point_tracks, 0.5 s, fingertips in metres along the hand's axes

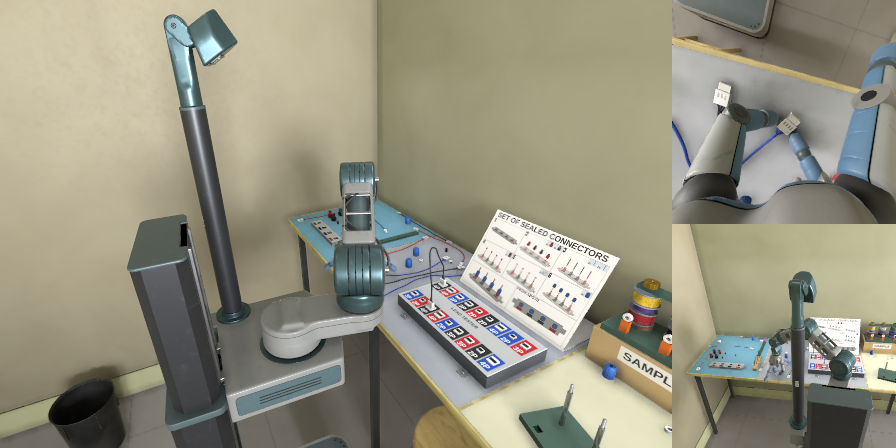R 89 177 1360, 5 91 40, 11 -41 91, 28, tips 0 -24 157, 124 0 138, 0 24 158, -124 0 138. Base. Camera 731, -5 -91 -40
0: (358.3, 241.7, 1.312)
1: (358.6, 273.9, 1.338)
2: (359.3, 267.1, 1.382)
3 thumb: (0.000, -0.024, 0.157)
4 index: (0.124, 0.000, 0.138)
5 middle: (0.000, 0.024, 0.158)
6 ring: (-0.124, 0.000, 0.138)
base: (0.000, 0.000, 0.000)

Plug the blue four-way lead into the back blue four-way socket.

0: (358.5, 242.4, 1.312)
1: (358.9, 273.5, 1.345)
2: (359.4, 268.7, 1.376)
3 thumb: (0.000, -0.015, 0.157)
5 middle: (0.000, 0.016, 0.158)
